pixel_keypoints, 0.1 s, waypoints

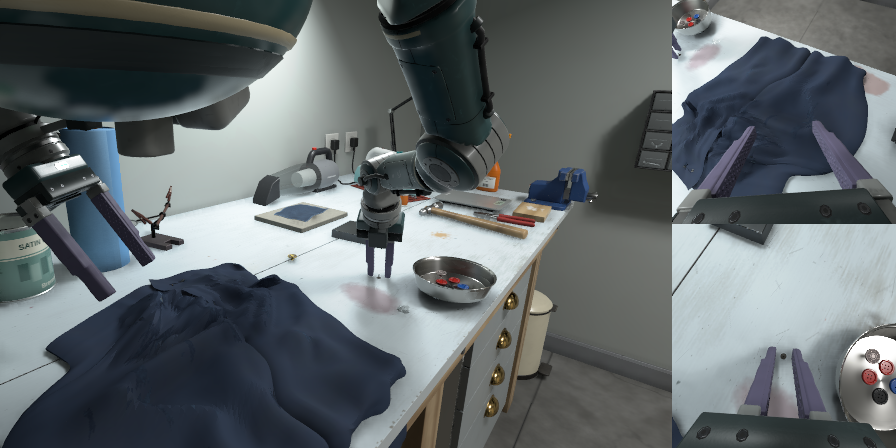R 85 90 842, 5 75 66, 98 10 -19, 22. L -242 53 489, 52 82 23, -6 31 -95, 80. Camera 352, 4 -95 -30

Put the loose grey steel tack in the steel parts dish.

R543498501538566498547568503 L217436501
